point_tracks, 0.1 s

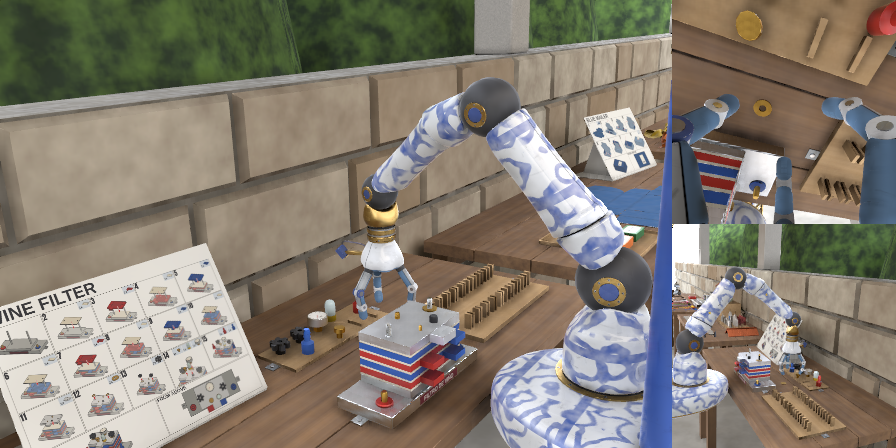R 102 174 1372, 5 96 28, 78 -21 58, 87, tips 0 -56 147, 43 25 147, -42 24 146. Base. Camera 630, -5 -96 -28
0: (380.9, 251.2, 1.338)
1: (363.9, 311.6, 1.341)
2: (400.8, 297.2, 1.403)
3: (0.000, -0.056, 0.147)
4: (0.043, 0.025, 0.147)
5: (-0.042, 0.024, 0.146)
base: (0.000, 0.000, 0.000)

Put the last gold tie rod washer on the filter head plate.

0: (380.8, 255.3, 1.326)
1: (368.7, 315.5, 1.331)
2: (396.0, 302.1, 1.389)
3: (0.000, -0.048, 0.147)
4: (0.033, 0.019, 0.139)
5: (-0.032, 0.018, 0.137)
